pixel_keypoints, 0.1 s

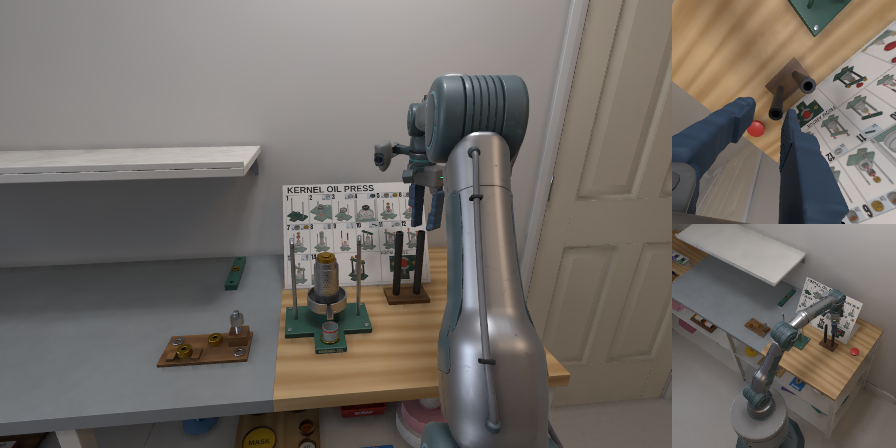R 208 -5 885, 1 94 35, -58 -28 77, 36. Base. Camera 515, -1 -94 -35

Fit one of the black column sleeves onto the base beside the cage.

R583431504 B500500500
